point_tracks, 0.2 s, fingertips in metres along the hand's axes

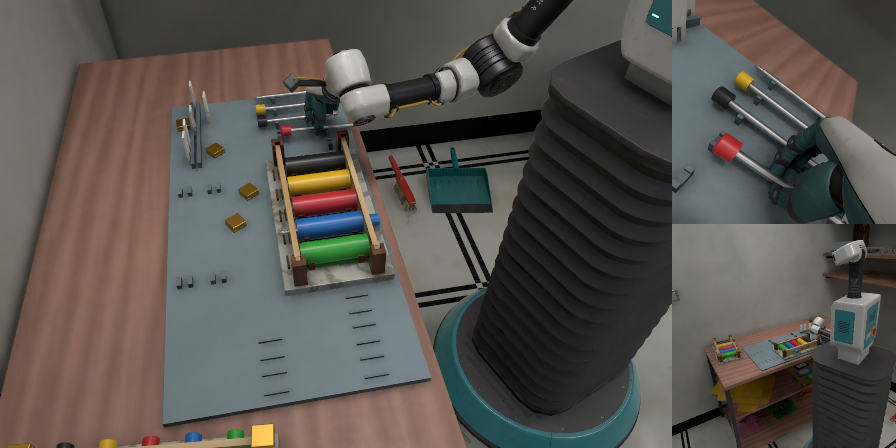R -44 -215 1247, -11 70 70, -29 -70 65, 4, tips 15 37 124, 24 56 125, 6 56 125, -10 41 58, -21 40 53. Base. Camera 1621, -1 -68 -73
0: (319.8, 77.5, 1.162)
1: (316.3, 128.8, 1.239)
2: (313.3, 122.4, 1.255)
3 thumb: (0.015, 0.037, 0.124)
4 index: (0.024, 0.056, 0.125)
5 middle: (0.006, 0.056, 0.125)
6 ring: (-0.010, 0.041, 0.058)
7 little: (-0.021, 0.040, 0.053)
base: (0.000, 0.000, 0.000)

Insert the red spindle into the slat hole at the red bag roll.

0: (319.6, 76.6, 1.160)
1: (315.9, 127.5, 1.238)
2: (313.4, 122.1, 1.251)
3 thumb: (0.017, 0.053, 0.118)
4 index: (0.023, 0.049, 0.122)
5 middle: (0.006, 0.049, 0.121)
6 ring: (-0.011, 0.042, 0.057)
7 little: (-0.021, 0.041, 0.052)
